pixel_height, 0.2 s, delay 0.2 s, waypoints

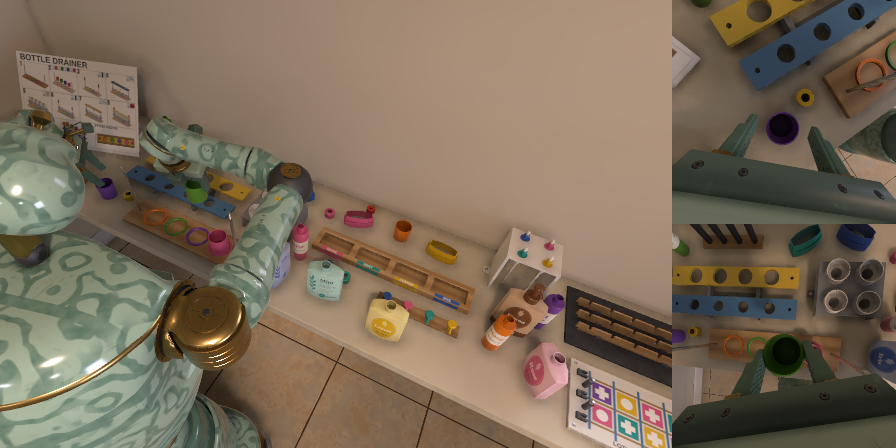R -317 689 735, 4 93 36, 99 2 -16, 50. L -670 818 893, 37 92 14, 34 0 -94, 70. Base. Camera 902, 6 74 67, 100 -8 0

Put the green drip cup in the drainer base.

R165188172504484499497 L099174084 B500500500
